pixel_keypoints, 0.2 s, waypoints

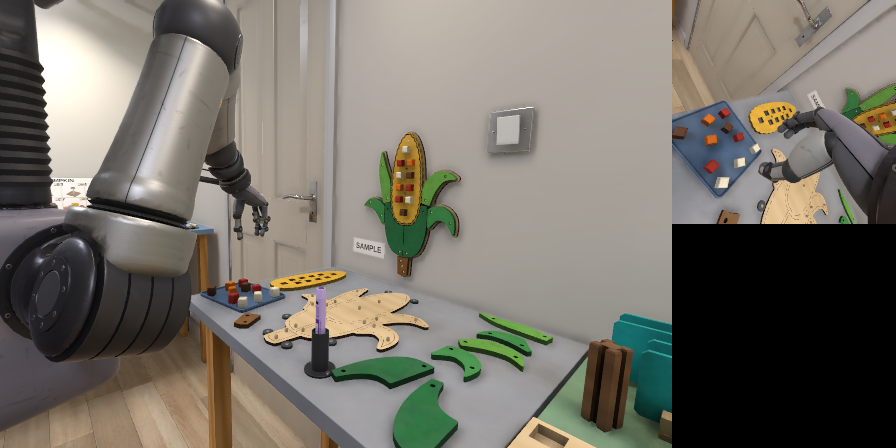R -194 20 762, -2 99 13, 49 -10 86, 48, tips 13 10 104, 20 70 105, 5 71 105, -9 34 55. Base. Camera 286, 2 -99 -13

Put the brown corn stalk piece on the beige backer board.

R414451471409536474420529470t500510499i499494500m500494500r500500499 B500500500
